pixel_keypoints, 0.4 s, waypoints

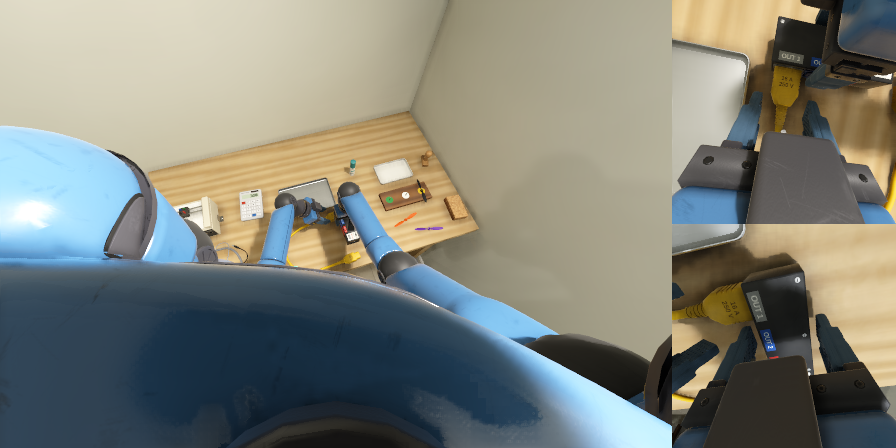R 44 -18 958, 0 39 92, 95 -28 11, 72. L -49 -35 947, 55 15 82, 31 88 -37, 50. Camera 920, 0 -38 -92

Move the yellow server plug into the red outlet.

R510473500504495503514490497 L472478514492498512487477512
